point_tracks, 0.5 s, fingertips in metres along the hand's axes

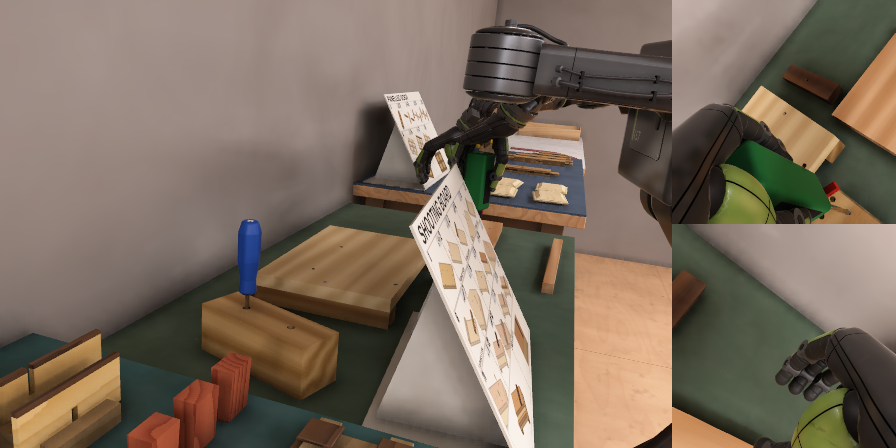R 243 -106 1461, -7 96 27, -91 -17 37, 47, tips 15 15 124, 21 78 125, 4 78 125, -12 78 122, -28 80 109. L 273 -80 1143, -5 96 26, 74 21 -64, 35, tips 15 -21 124, 18 -71 125, 4 -71 125, -13 -70 122, -28 -67 109. Base. Camera 408, 7 -96 -26
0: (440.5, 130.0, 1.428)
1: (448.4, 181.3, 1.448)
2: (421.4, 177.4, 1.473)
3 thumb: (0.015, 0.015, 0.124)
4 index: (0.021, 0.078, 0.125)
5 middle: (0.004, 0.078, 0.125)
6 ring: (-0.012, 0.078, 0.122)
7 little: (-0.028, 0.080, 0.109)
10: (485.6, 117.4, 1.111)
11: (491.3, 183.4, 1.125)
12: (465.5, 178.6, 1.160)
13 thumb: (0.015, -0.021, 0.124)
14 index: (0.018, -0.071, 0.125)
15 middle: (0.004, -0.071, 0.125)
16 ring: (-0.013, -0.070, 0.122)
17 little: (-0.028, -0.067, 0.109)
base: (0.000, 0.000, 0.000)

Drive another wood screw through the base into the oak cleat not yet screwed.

0: (440.4, 130.0, 1.428)
1: (448.4, 181.4, 1.448)
2: (421.2, 177.4, 1.473)
10: (485.2, 119.6, 1.112)
11: (487.5, 184.9, 1.130)
12: (468.6, 181.4, 1.156)
13 thumb: (0.016, -0.069, 0.101)
14 index: (0.020, -0.042, 0.115)
15 middle: (0.005, -0.055, 0.119)
16 ring: (-0.012, -0.062, 0.120)
17 little: (-0.028, -0.066, 0.109)
